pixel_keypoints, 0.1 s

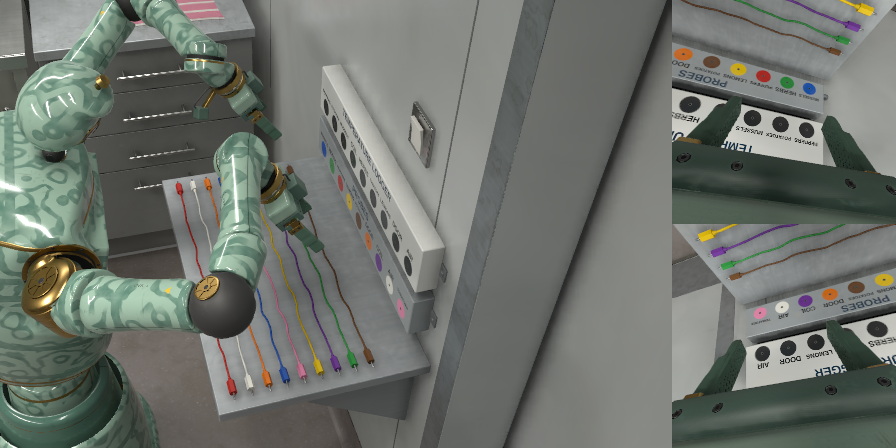R -47 3 1450, 52 52 68, -24 -67 70, 93. L -144 -219 1682, 50 46 73, -36 -65 66, 93. Base. Camera 1269, 5 -72 -69

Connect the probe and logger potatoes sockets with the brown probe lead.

R439464509480551505476492501 L399304512421329511442367519 B500500500
